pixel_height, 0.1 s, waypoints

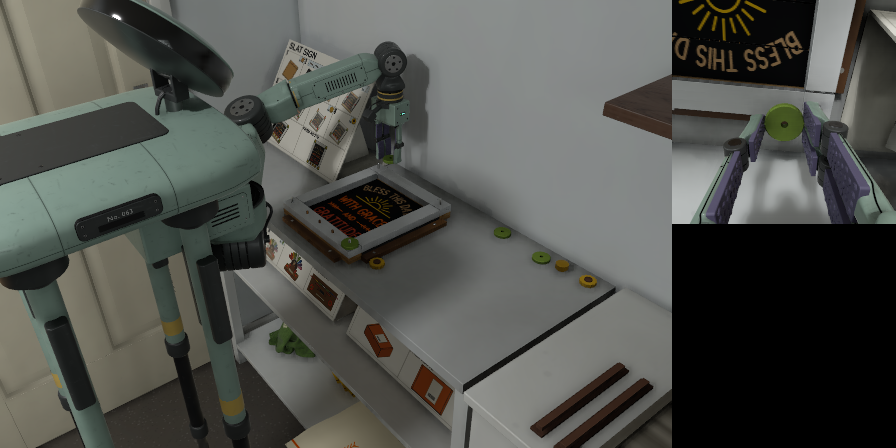R 104 755 1468, 0 100 -1, -65 1 76, 37. Base. Camera 848, -3 55 84, 100 5 0

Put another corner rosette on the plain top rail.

R379152081501500501494 B500500500
